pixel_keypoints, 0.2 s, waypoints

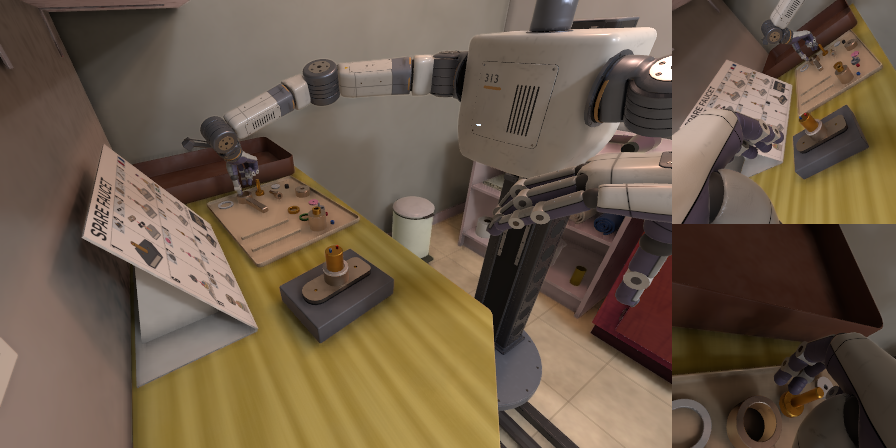R -295 -121 982, 6 84 54, 7 -54 84, 56, tips 15 11 124, 24 82 125, 6 82 125, -10 41 65, -22 39 59. L 221 27 299, -17 69 70, 69 59 -42, 96, tips 15 12 123, 21 -106 124, 4 -106 125, -13 -107 122, -28 -104 102. Base. Camera 1314, -6 -84 -54

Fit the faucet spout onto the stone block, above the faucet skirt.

R399399511404459515411445506t500501500i500499500m500500500r500500500l500500500 L841377502791599501670489499 B500500500
